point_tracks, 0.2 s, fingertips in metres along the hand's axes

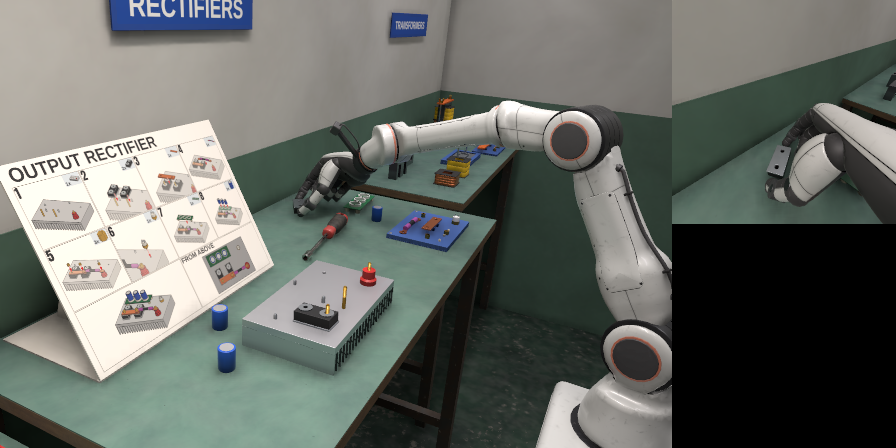R -83 -53 1392, -66 72 21, -14 -39 91, 44, tips 22 21 176, 21 111 178, 9 62 105, -14 57 94, -30 55 84. Base. Camera 476, 6 -93 -36
0: (333.5, 165.3, 1.367)
1: (302.6, 206.2, 1.363)
2: (300.4, 197.0, 1.421)
3 thumb: (0.022, 0.021, 0.176)
4 index: (0.021, 0.111, 0.178)
5 middle: (0.009, 0.062, 0.105)
6 ring: (-0.014, 0.057, 0.094)
7 little: (-0.030, 0.055, 0.084)
base: (0.000, 0.000, 0.000)

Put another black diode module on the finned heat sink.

0: (333.7, 166.0, 1.367)
1: (302.6, 206.5, 1.366)
2: (300.7, 198.1, 1.419)
3 thumb: (0.021, 0.025, 0.176)
4 index: (0.021, 0.106, 0.178)
6 ring: (-0.014, 0.057, 0.093)
